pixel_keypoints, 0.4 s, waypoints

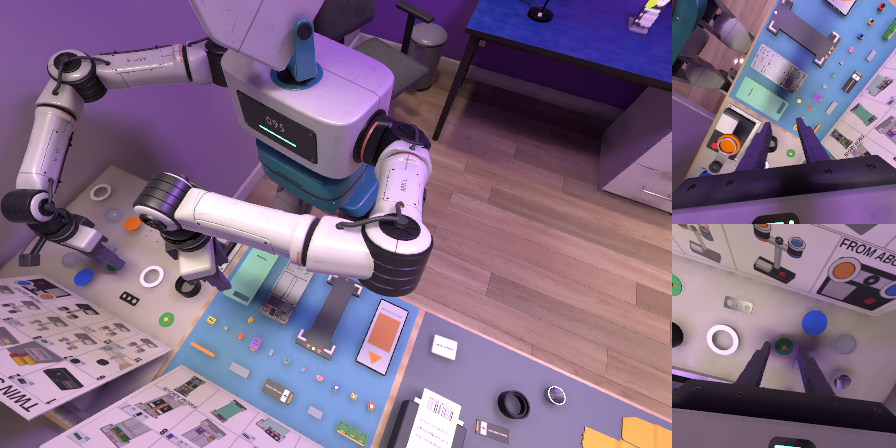R -586 95 853, -2 49 87, -95 -27 14, 50. L -228 97 662, -2 49 87, 26 84 -47, 46. Base. Camera 826, 2 -49 -87

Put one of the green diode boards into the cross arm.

R243522500 L379556496408606504387576489 B500500500
